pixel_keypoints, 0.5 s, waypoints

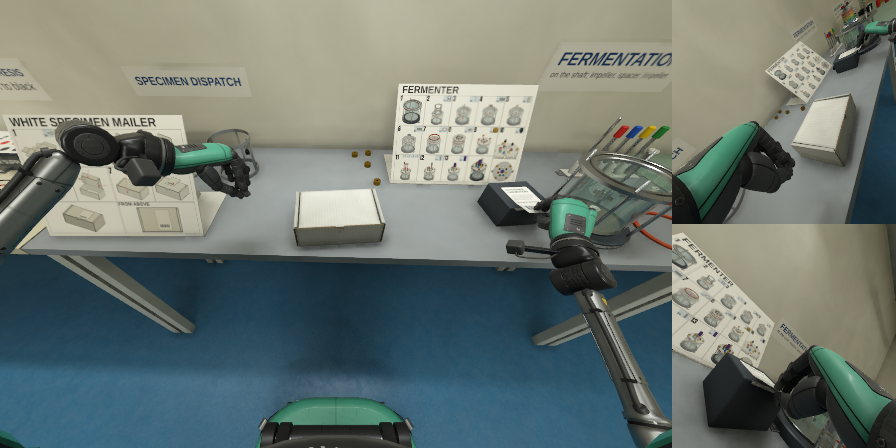R 511 -35 561, 33 -15 93, 23 -94 -23, 0, tips 15 38 124, 20 51 125, 4 53 125, -13 50 122, -28 50 109. L -196 -68 468, 24 54 81, -63 72 -29, 0, tips 13 -40 124, 22 -49 125, 4 -53 125, -12 -51 122, -27 -53 109. Base. Head 0 40. Camera 1295, 0 -68 -73

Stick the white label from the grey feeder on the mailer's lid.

R740481460705482470709465467t502512496i500495498m500498499r501497499l500500500 L365379501t500496499i499499500m500500500r500500500l500500500 B500500500
